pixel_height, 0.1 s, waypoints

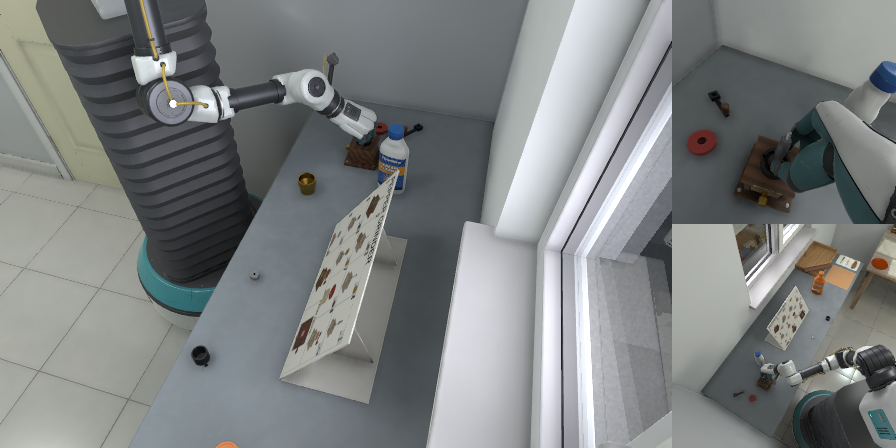R 59 790 1001, 15 92 36, 94 -1 -35, 0, tips 15 35 124, 16 54 125, 6 45 63, -10 42 56, -22 42 51. Base. Camera 873, -1 75 66, 100 2 0

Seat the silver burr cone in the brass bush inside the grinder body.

R363137071498500502500t506541476i509462474m500499500r500500500l500500501 B500500500
